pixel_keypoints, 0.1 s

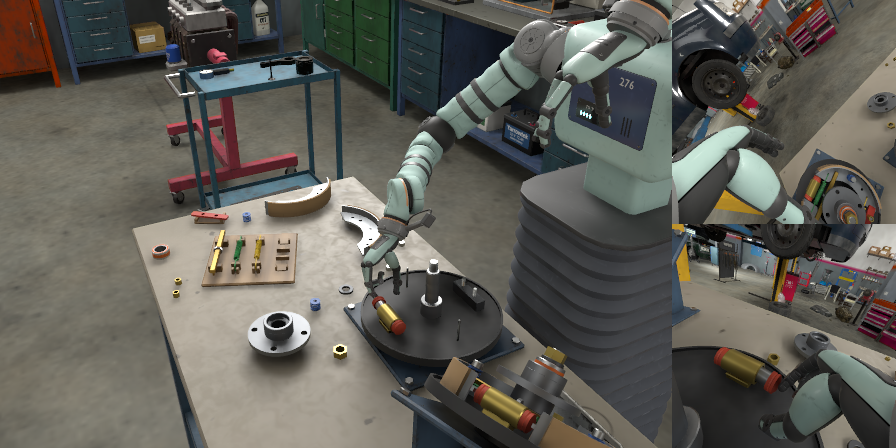R 99 137 1218, 23 97 6, -91 24 -34, 20, tips 13 16 104, 13 61 105, 5 37 62. L 286 -116 735, 3 86 51, 91 -24 34, 81, tips 13 10 103, 18 -89 104, 3 -90 105. Base. Camera 814, -3 -86 -51

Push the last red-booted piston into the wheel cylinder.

R534516496559599496538608495t500500500i500500500m500500500 L753203501 B500500500
